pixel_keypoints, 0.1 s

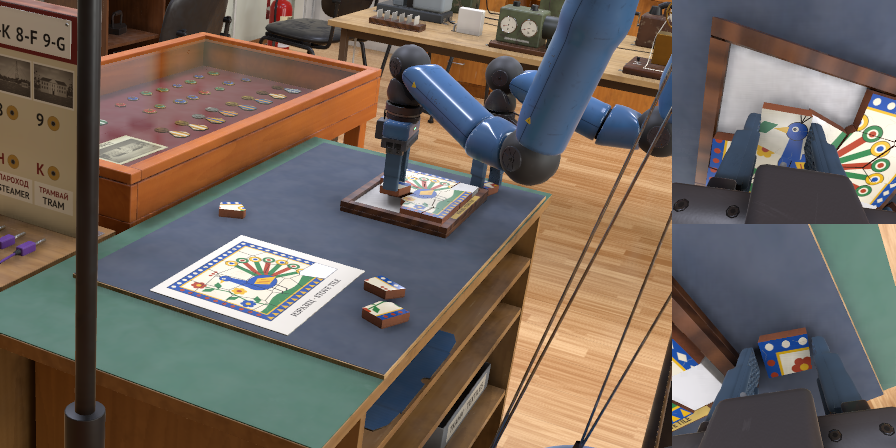R 310 -89 2069, -11 92 37, 71 -19 68, 51. L 112 -84 1915, -11 92 37, 31 -32 89, 43. Base. Camera 687, 10 -92 -37

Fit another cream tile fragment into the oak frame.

R658351500 L565347501561430499554442504 B500500500
